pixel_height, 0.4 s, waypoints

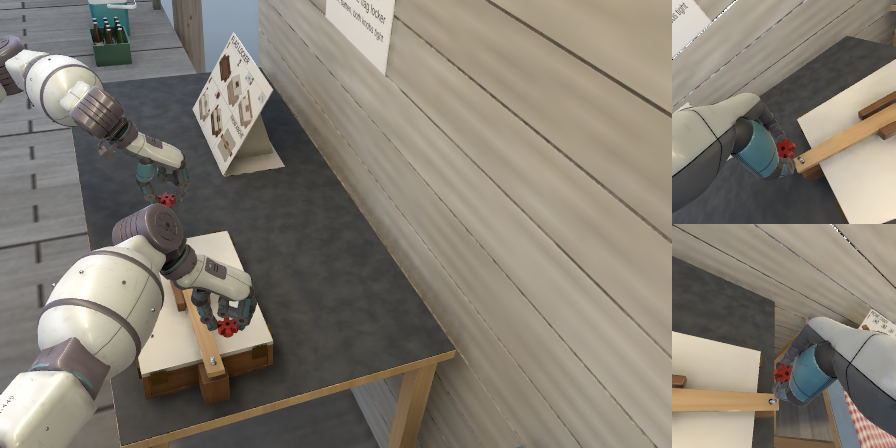R -137 874 794, 0 100 -1, 100 0 3, 17, tips 21 32 153, 24 82 154, 9 56 79. L -327 874 1168, 0 100 0, -93 0 -38, 17, tips 22 -32 153, 23 -82 155, 9 -56 78. Base. Camera 1050, 5 62 78, 100 -7 0

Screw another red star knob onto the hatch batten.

R211329177501468500485t505529491i504472490m500500500 L166196176500500500485t502487497i502513497m500500500 B500500500
